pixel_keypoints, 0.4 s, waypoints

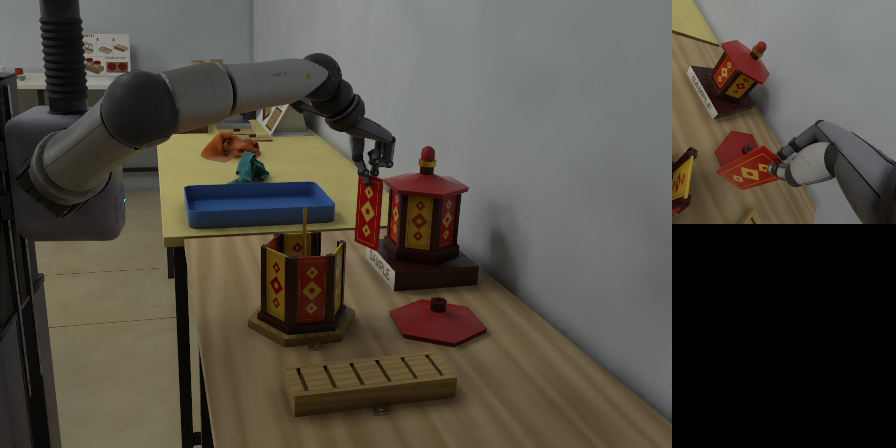R 59 -76 1111, 4 94 35, 87 -20 44, 0, tips 12 31 105, 14 44 106, 5 37 56, -8 35 50. Base. Camera 564, 4 -95 -31

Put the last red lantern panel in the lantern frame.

R495301571492404569501401571t501507498i500495498m500500500r500500500 B500500500
